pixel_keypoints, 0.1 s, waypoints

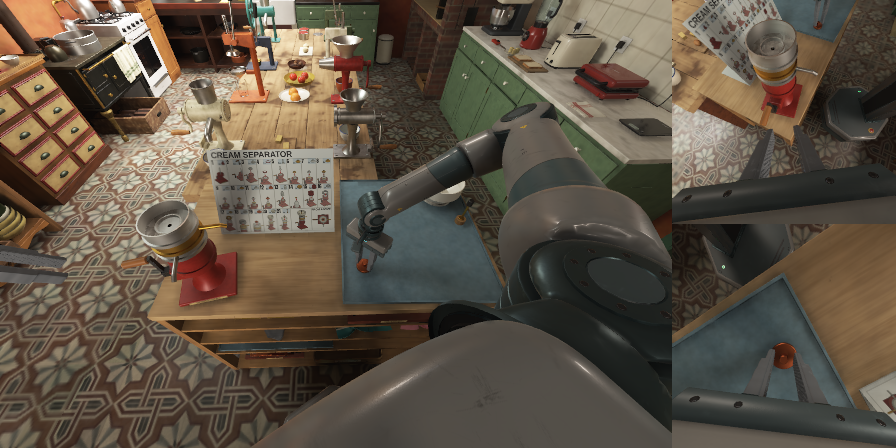R 93 126 836, 0 63 77, -78 -48 39, 34. L -581 95 529, 40 32 86, 60 62 -51, 36. Base. Head -32 50. Camera 1602, 0 -63 -77

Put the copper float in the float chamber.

R531524499530559508524553492 L134549500222581500221553500 B500500500 E500500
